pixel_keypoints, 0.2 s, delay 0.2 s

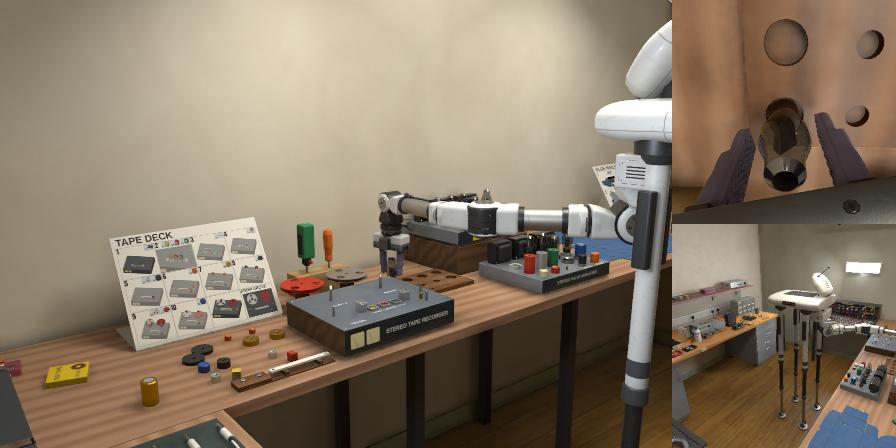R 179 149 1943, 3 98 21, 75 11 -65, 51. Base. Camera 610, -3 -98 -21

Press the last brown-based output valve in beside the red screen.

R554514500551567493558569507 B500500500
